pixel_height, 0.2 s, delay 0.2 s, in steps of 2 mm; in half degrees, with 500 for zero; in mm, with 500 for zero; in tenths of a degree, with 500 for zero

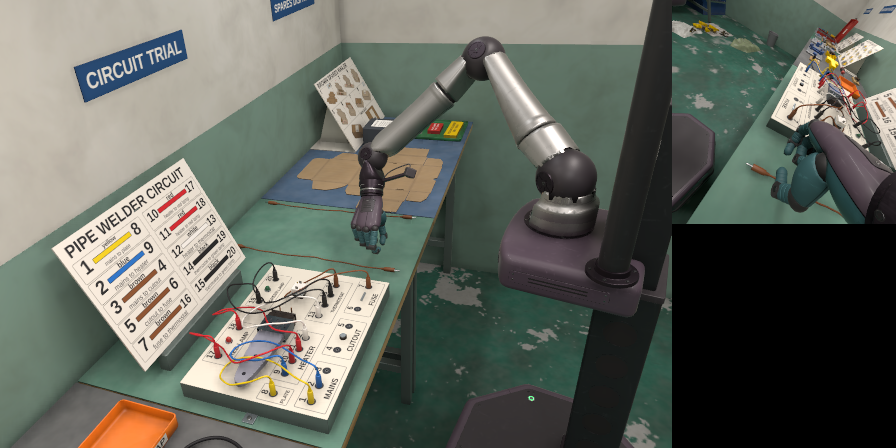R 64 745 1149, 16 98 -7, -37 0 -93, 10, tips 17 29 107, 18 64 107, 6 43 74, -10 40 66, -22 39 59. Base. Camera 1591, -3 50 87, 100 7 0

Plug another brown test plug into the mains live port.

R381256410500500500500t500500500i500500500m500500500r500500500l500500500 B500500500
